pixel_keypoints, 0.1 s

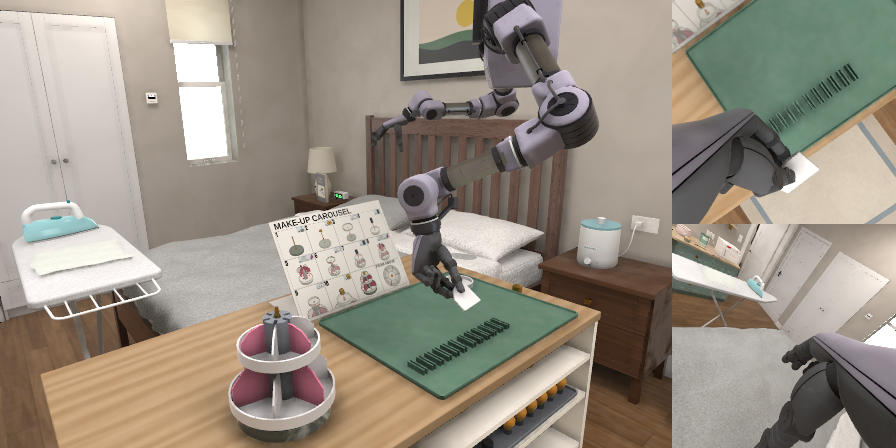R 211 -319 1888, -15 94 30, -93 -23 27, 96, tips 15 -12 123, 26 105 124, 5 106 125, -16 106 122, -40 102 103. L 260 138 983, 56 74 -38, 32 -61 -72, 0, tips 15 -41 124, 21 -55 125, 5 -54 125, -12 -43 56, -28 -40 51. Base. Camera 603, -4 -96 -26

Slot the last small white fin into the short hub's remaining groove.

R556339500564387500537379500t500500500 L577511503607577509603583519t502483493i499509497m500509496r500500500l500500500
